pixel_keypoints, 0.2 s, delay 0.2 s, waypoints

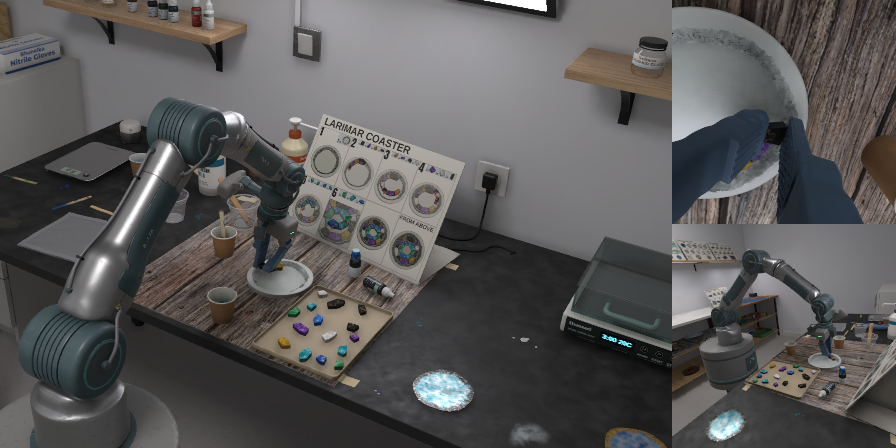R -173 89 1886, -23 79 57, -79 -49 36, 14. Base. Camera 1034, 5 -87 -49

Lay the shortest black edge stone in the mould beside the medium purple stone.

R434497502430562503420554502 B500500500
